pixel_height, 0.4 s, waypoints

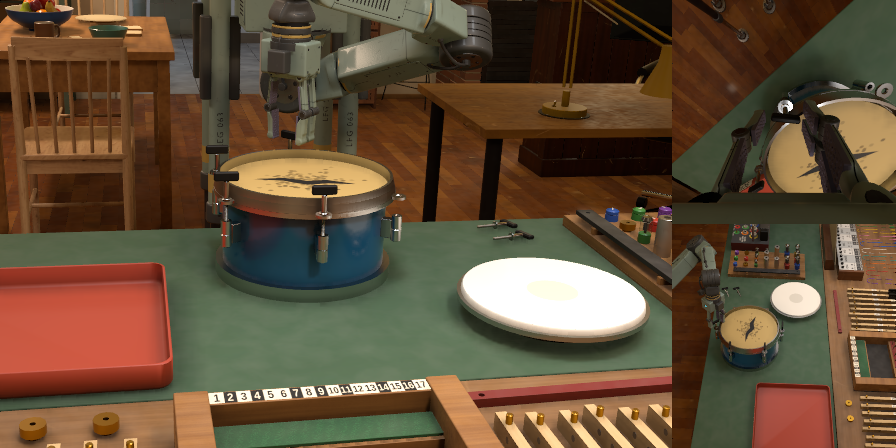R -62 368 1509, 0 100 0, 88 0 -47, 48. Base. Camera 554, 1 33 94, 100 -4 0

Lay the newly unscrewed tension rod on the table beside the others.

R287129187500511500501 B499500500
